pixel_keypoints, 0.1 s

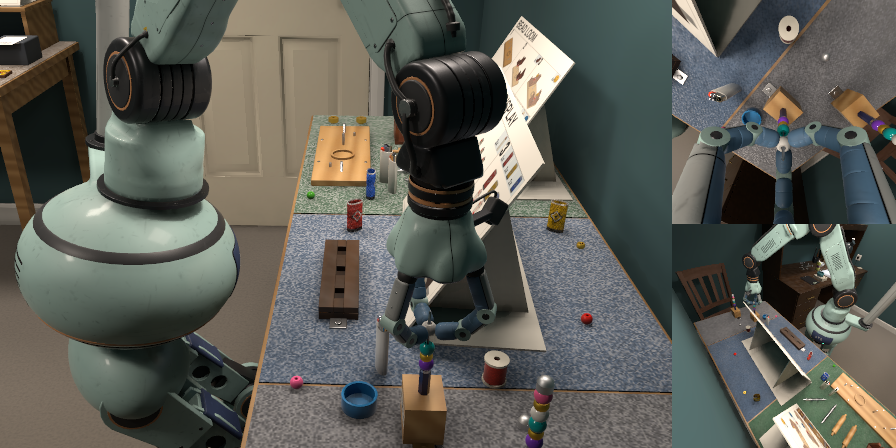R 96 115 672, 0 88 47, 19 46 -87, 12, tips 0 -14 132, 12 6 132, -12 7 132. Base. Camera 548, 0 -88 -47

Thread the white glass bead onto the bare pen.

R598527509587667501593685516t500503498i496498497m503498497 B500500500
